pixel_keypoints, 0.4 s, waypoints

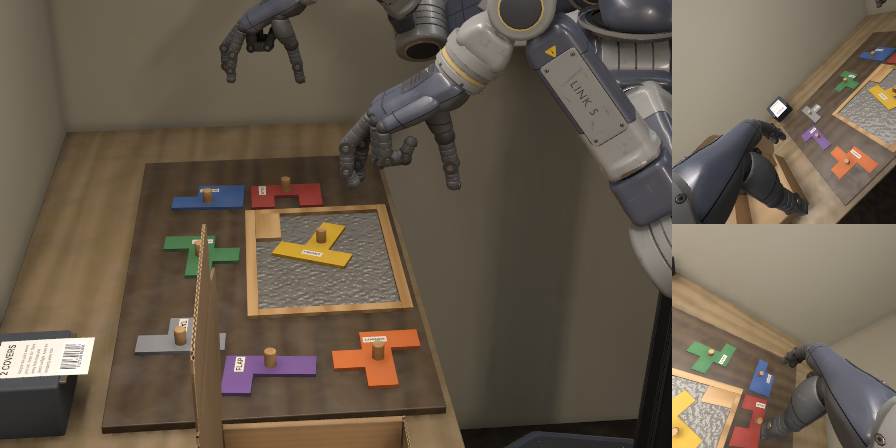R -110 -232 1618, 1 88 48, -99 -6 12, 92, tips 15 -7 124, 24 98 126, 6 102 125, -10 40 67, -22 39 60. L 75 -53 1159, 1 88 48, 99 6 -12, 92, tips 15 7 124, 23 -98 126, 6 -101 125, -10 -40 67, -22 -39 60. Base. Camera 1650, 0 -88 -48

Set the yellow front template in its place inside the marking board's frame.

R453199476480316478432312475t500521500i500479500m500480500r500500500l500500499 L569275500600431502533425498t500479500i501521500m500520500r499500500l500500500 B500500500
